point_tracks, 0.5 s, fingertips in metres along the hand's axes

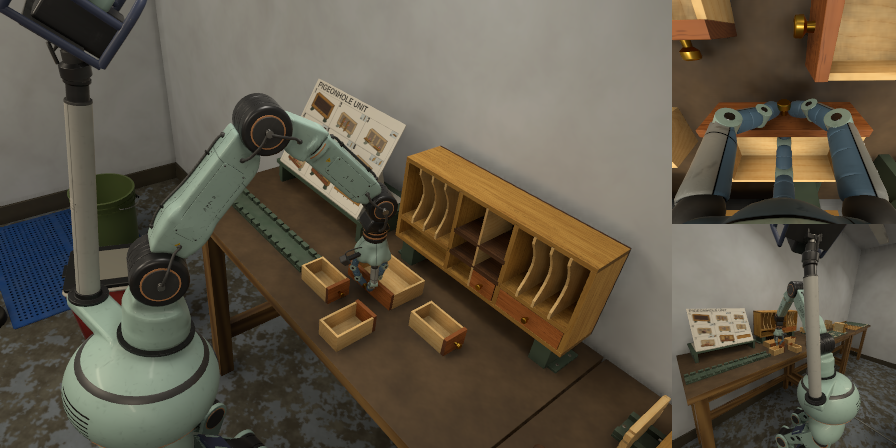R 87 154 1383, -5 82 57, -11 -57 81, 11, tips 0 -14 146, 12 7 146, -12 7 146. Base. Camera 943, 6 -82 -57
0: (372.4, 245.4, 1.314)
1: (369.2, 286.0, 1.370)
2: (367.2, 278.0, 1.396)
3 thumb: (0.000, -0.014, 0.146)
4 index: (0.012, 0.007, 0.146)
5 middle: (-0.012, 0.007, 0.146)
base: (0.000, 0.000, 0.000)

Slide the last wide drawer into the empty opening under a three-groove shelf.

0: (375.5, 223.2, 1.267)
1: (372.8, 264.5, 1.328)
2: (371.5, 259.4, 1.344)
3 thumb: (0.000, 0.003, 0.137)
4 index: (-0.007, -0.005, 0.133)
5 middle: (0.008, -0.005, 0.132)
